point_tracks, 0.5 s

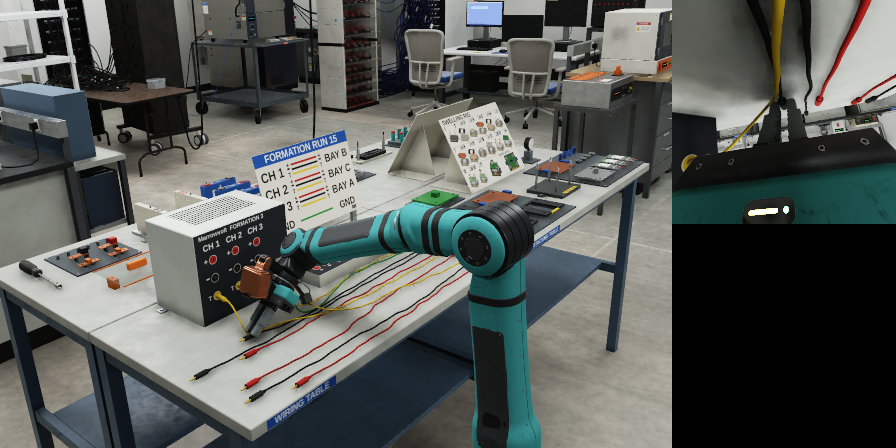R -193 249 1565, -49 83 -25, 71 22 -67, 11. Camera 795, -5 -94 -35
0: (279.0, 285.2, 1.595)
1: (248.5, 326.9, 1.575)
2: (256.8, 331.2, 1.555)

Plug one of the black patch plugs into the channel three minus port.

0: (298.7, 249.7, 1.569)
1: (264.3, 287.4, 1.572)
2: (267.2, 290.7, 1.554)
